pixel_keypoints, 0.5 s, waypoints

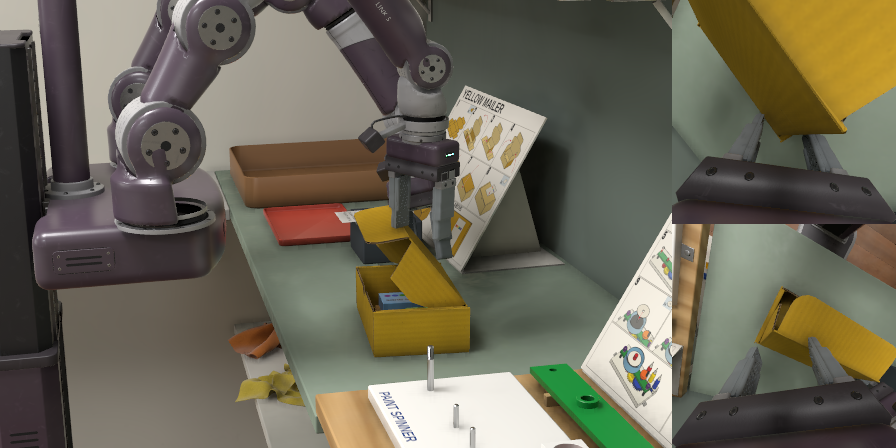R 118 0 1565, 0 96 30, -70 -21 68, 66. L 144 47 1753, 13 99 -7, -69 14 71, 55. Base. Camera 584, -2 -97 -26

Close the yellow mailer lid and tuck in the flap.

R565380520595507531528506491 L579437501572553502609544500 B500500500
